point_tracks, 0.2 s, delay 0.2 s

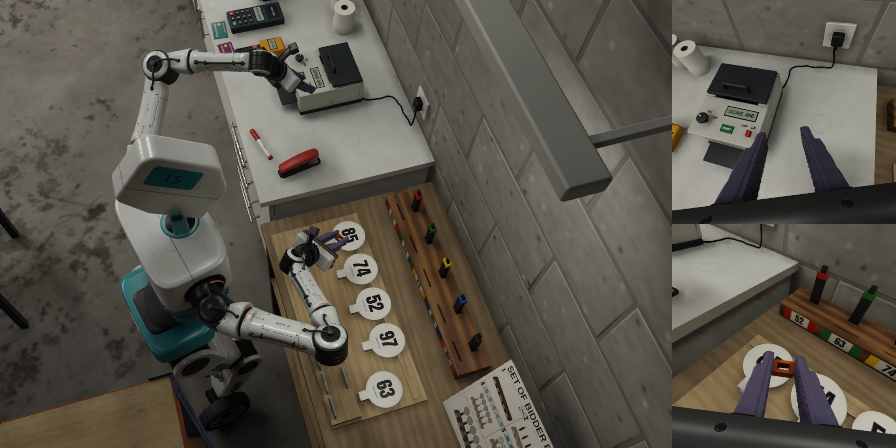R 12 43 2153, 51 -24 82, 75 60 -29, 27. L -93 -433 2167, 44 5 89, 62 70 -35, 44. Base. Camera 2058, 4 -48 -88
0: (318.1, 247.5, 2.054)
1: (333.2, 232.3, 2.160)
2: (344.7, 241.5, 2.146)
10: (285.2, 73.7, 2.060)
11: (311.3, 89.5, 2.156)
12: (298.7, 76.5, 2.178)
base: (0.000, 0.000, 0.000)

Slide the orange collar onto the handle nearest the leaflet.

0: (347.3, 268.2, 2.017)
1: (367.8, 257.0, 2.115)
2: (372.3, 261.6, 2.108)
